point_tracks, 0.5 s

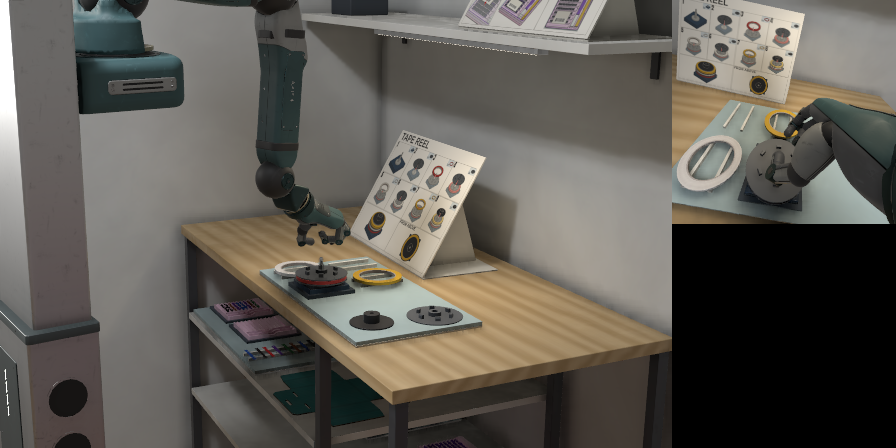R -31 46 2148, -11 72 69, 98 -4 20, 17, tips 17 24 107, 17 69 108, 6 43 74. Camera 675, 0 -97 -24
0: (326.2, 203.1, 2.065)
1: (311.6, 245.3, 2.144)
2: (328.9, 244.5, 2.151)
3: (0.017, 0.024, 0.107)
4: (0.017, 0.069, 0.108)
5: (0.006, 0.043, 0.074)

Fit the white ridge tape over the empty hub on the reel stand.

0: (326.4, 203.2, 2.065)
1: (292.9, 246.1, 2.136)
2: (347.4, 243.8, 2.159)
3: (0.014, -0.035, 0.108)
4: (0.020, 0.128, 0.108)
5: (0.004, 0.130, 0.108)
